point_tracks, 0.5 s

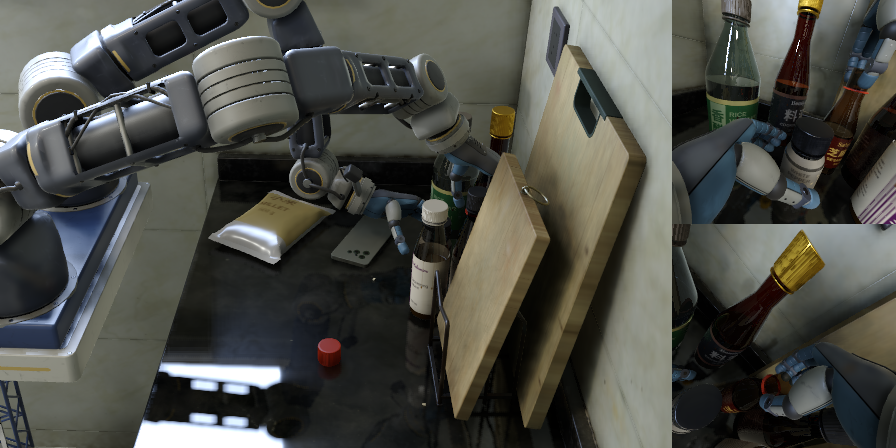R 212 -35 1260, -1 84 54, 100 3 -2, 31, tips 13 17 105, 18 60 105, 3 60 105, -10 62 102. L 147 25 1371, 49 80 -35, -83 31 -46, 74, tips 12 4 104, 17 -82 105, 3 -83 105, -10 -83 102. Camera 807, 1 -84 -54
0: (483.2, 128.0, 1.196)
1: (458.1, 199.3, 1.261)
2: (491.7, 200.2, 1.260)
3: (0.013, 0.017, 0.105)
4: (0.018, 0.060, 0.105)
5: (0.003, 0.060, 0.105)
6: (-0.010, 0.062, 0.102)
10: (386.8, 181.3, 1.413)
11: (401.3, 247.5, 1.349)
12: (446.0, 229.4, 1.393)
13: (0.012, 0.004, 0.104)
14: (0.017, -0.082, 0.105)
15: (0.003, -0.083, 0.105)
16: (-0.010, -0.083, 0.102)

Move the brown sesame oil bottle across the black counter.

0: (483.2, 128.3, 1.195)
1: (465.9, 199.8, 1.260)
2: (483.9, 200.2, 1.259)
3: (0.012, 0.020, 0.105)
4: (0.018, 0.051, 0.105)
5: (0.003, 0.057, 0.105)
6: (-0.010, 0.052, 0.102)
10: (349.4, 184.5, 1.397)
11: (363.3, 246.7, 1.321)
12: (410.7, 229.2, 1.365)
13: (0.012, 0.004, 0.105)
14: (0.017, -0.083, 0.106)
